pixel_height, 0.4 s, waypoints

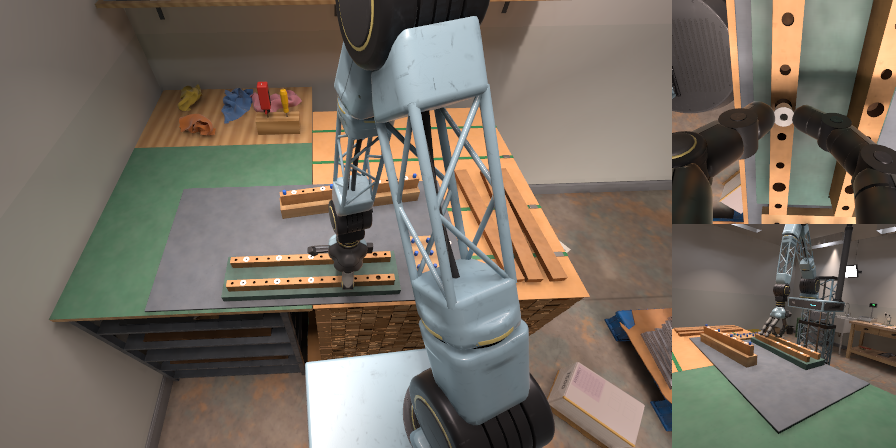R 29 844 457, -1 100 0, -4 0 100, 13, tips 0 -19 176, 30 111 167, 0 17 179, -30 111 168. Camera 939, 0 80 60, 100 0 0

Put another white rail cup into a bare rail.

R345274089500500500487t500504499i500500500m500494498r500501499
